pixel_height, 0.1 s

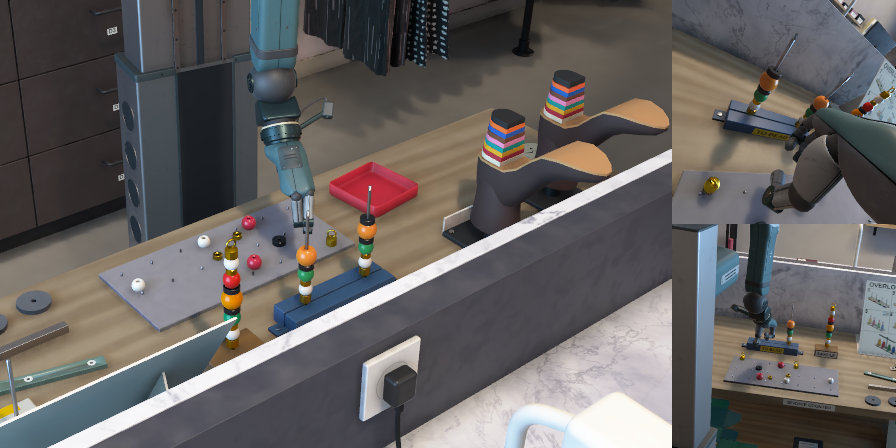R -12 977 1515, 13 99 1, 16 -1 -99, 19, tips 17 23 106, 17 71 107, 6 44 74. Base. Camera 1048, 2 54 84, 100 -4 0

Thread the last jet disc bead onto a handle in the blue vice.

R286225050500497506499t500500500i500500500m500500500 B500500500
